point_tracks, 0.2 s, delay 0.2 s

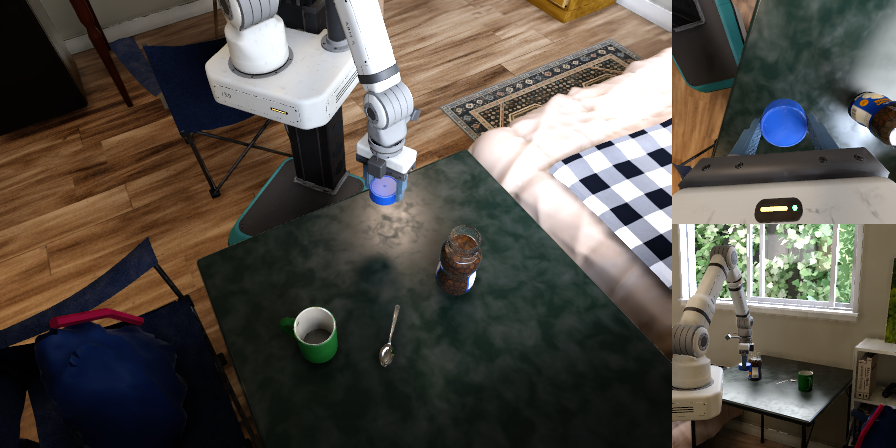R 103 -77 1007, 5 59 80, 83 42 -37, 64. Camera 1610, -6 -60 -80
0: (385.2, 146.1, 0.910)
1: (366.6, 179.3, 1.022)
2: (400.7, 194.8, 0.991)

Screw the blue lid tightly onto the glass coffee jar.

0: (417.2, 143.3, 0.833)
1: (393.5, 184.7, 0.937)
2: (430.1, 190.2, 0.924)
